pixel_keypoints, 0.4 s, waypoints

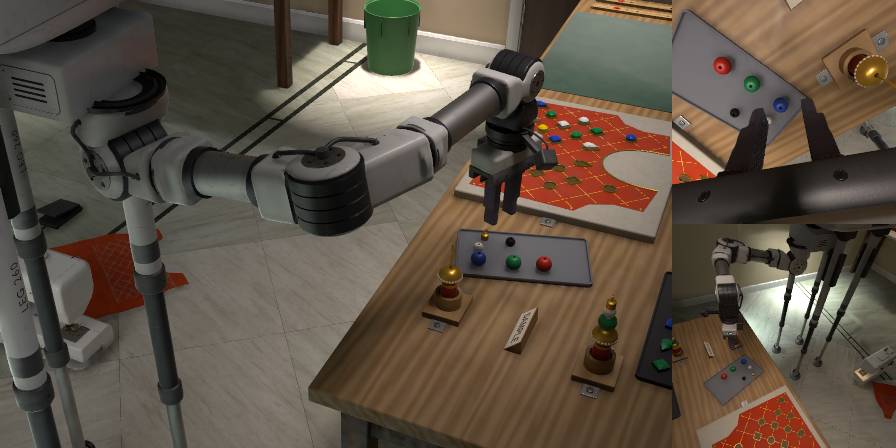R 251 -20 1393, 1 83 56, -75 38 -55, 33. Camera 907, 0 -83 -56

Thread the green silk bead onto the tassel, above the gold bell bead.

R685438557688523554667542555
